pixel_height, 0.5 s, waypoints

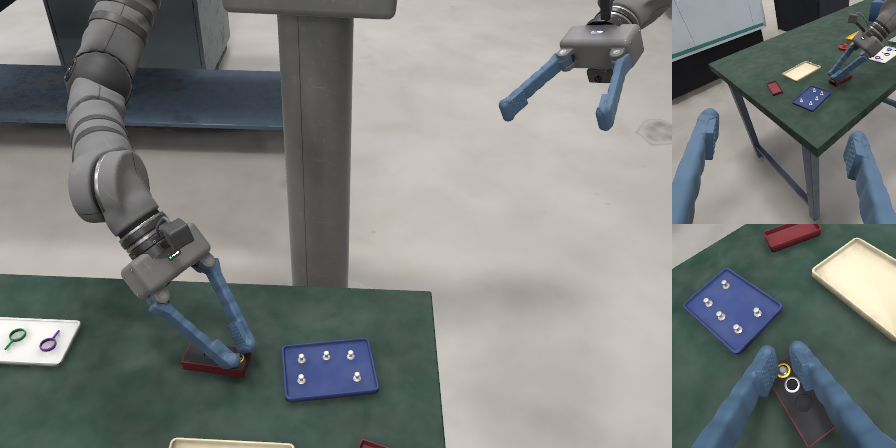R -122 604 511, 58 70 -42, -58 0 -82, 13. L 288 396 739, -60 34 -73, -67 29 69, 124. Camera 639, 0 62 78, 100 0 0

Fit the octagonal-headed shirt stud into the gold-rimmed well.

R228336054500500500499 L553111243
